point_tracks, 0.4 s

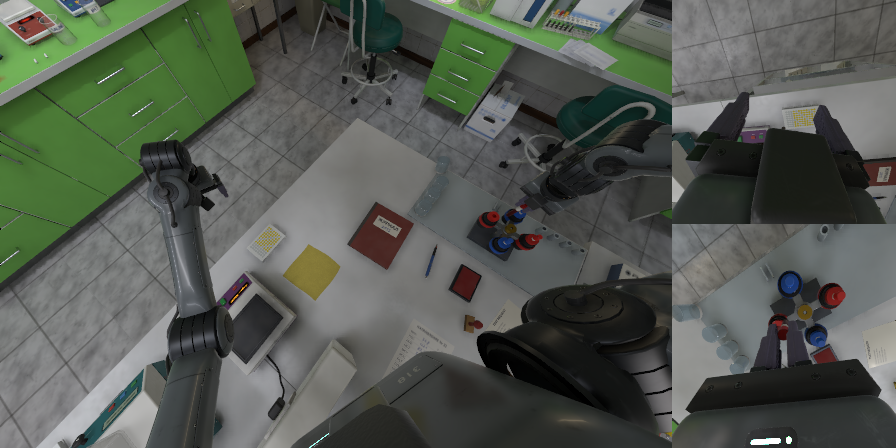R 549 -55 649, 23 22 95, 54 78 -31, 14. L -379 -72 656, -16 29 94, 84 -46 29, 94. Camera 813, 0 -36 -93
0: (553.5, 188.9, 0.535)
1: (519.9, 199.6, 0.654)
2: (529.4, 208.5, 0.643)
10: (186.5, 178.8, 0.543)
11: (224.7, 190.3, 0.672)
12: (185.5, 207.1, 0.640)

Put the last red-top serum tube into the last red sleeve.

0: (539.3, 189.3, 0.548)
1: (508.9, 200.3, 0.666)
2: (516.7, 207.3, 0.658)
10: (186.5, 178.8, 0.543)
11: (224.7, 190.2, 0.672)
12: (185.5, 207.1, 0.639)
